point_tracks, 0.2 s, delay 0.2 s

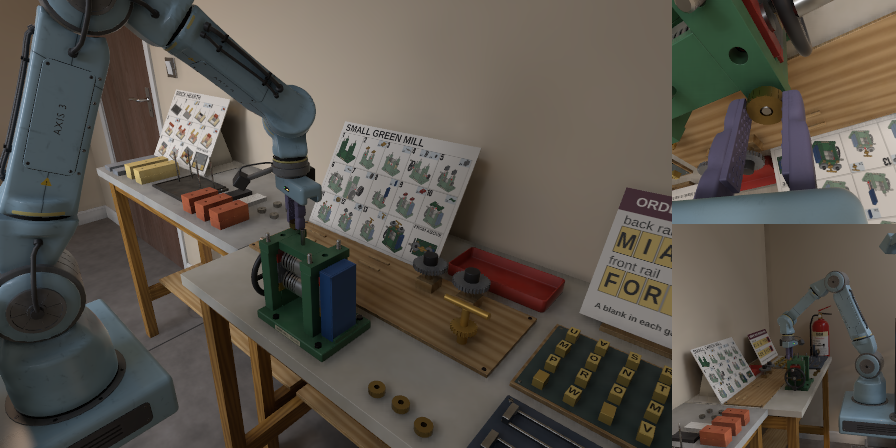R -82 -14 824, 0 90 43, -54 -36 76, 23. Base. Camera 1369, -1 -91 -42
0: (289.3, 155.0, 0.772)
1: (297.3, 220.0, 0.807)
2: (286.8, 212.0, 0.840)
base: (0.000, 0.000, 0.000)

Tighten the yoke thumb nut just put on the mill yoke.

0: (295.1, 155.3, 0.774)
1: (294.2, 219.6, 0.811)
2: (301.0, 212.5, 0.840)
